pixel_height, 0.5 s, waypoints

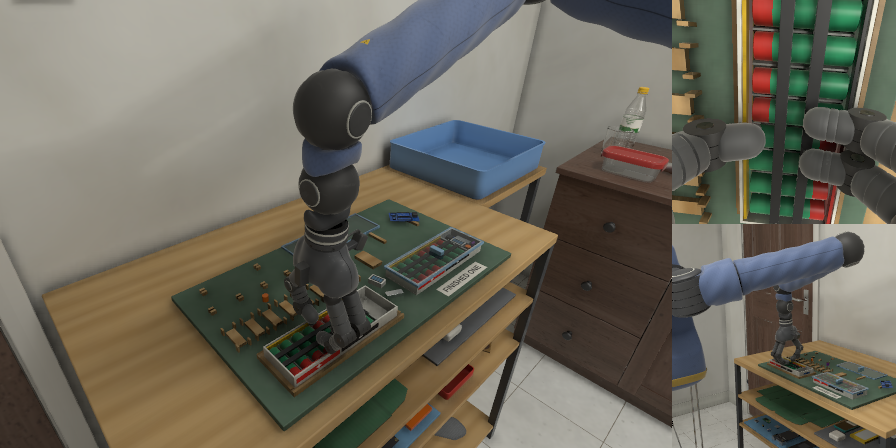R -22 479 492, -5 100 6, 67 8 -74, 23, tips 0 -24 159, 15 21 159, -15 22 159. Base. Camera 520, 0 50 87, 100 -1 0

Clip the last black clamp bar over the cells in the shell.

R320336023500500500503t500500500i500503503m500502502 B500500500
